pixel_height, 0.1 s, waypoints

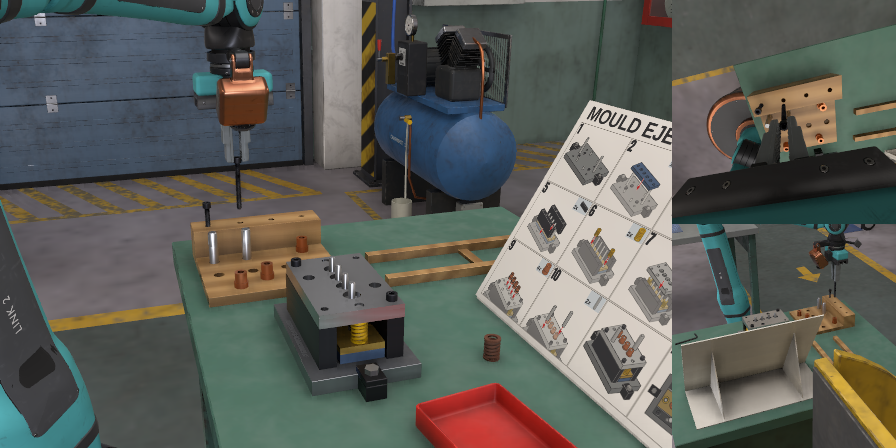R -153 264 1061, 0 100 0, 96 0 30, 11. Camera 431, 0 34 94, 100 1 0

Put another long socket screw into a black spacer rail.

R239143186500500500489
